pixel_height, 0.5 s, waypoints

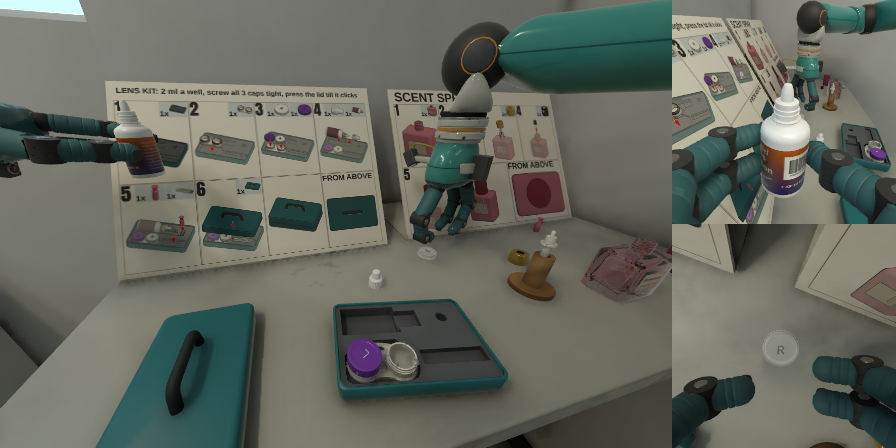R 165 178 321, 0 100 0, 79 0 61, 35, tips 0 -27 130, 12 26 131, -12 25 130. L -224 34 260, 94 18 30, 30 1 -95, 26, tips 0 22 145, 12 -21 146, -12 -21 146. Base. Head -14 26. Camera 218, 0 44 90, 100 0 0

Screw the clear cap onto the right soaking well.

R426251005500500500501t500500500i500500500m500500500 L133149184500500500486t500488496i500509497m500511496 B500500500 E500499
